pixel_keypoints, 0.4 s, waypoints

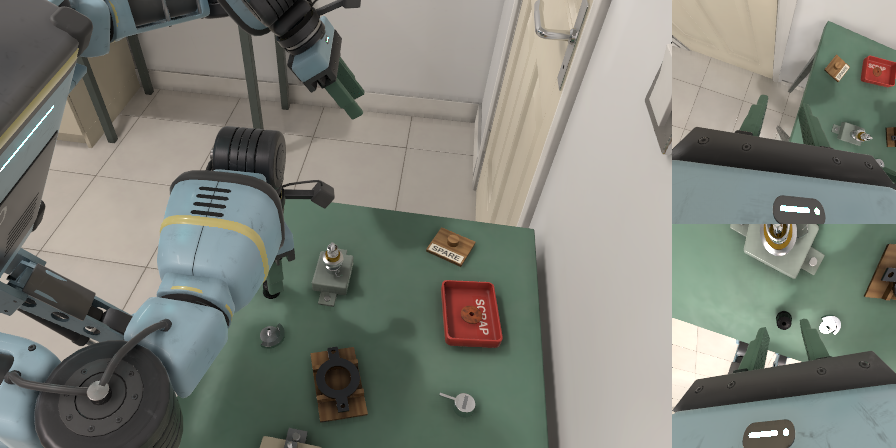R -97 68 778, 1 69 72, 45 64 -62, 44. L 29 -195 858, 58 59 57, -8 73 -68, 44. Base. Camera 662, -1 -68 -73

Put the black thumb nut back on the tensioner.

R426509537427569532442616534 L472226500
